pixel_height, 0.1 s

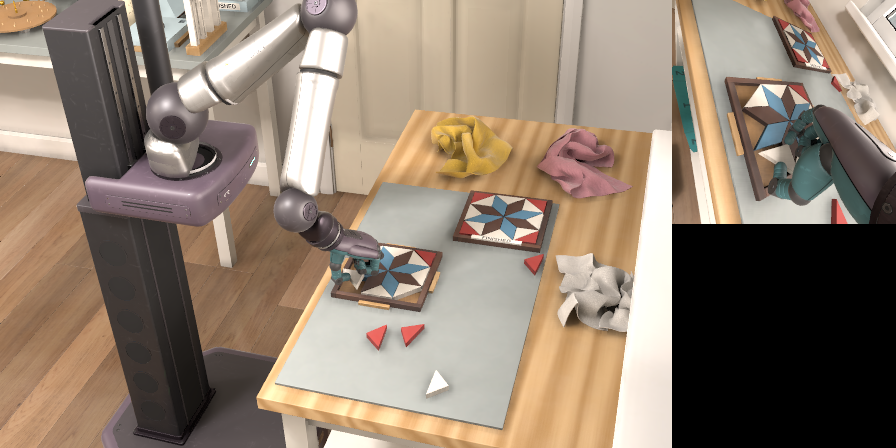R -32 1093 1376, 1 100 0, 90 0 44, 15, tips 17 25 107, 17 66 108, 6 44 68, -10 41 61, -22 40 55. Base. Camera 1123, -4 57 82, 100 7 0

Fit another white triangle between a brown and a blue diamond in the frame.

R357278029501500501498t500501499i500497499m500500500r500500500l500500500
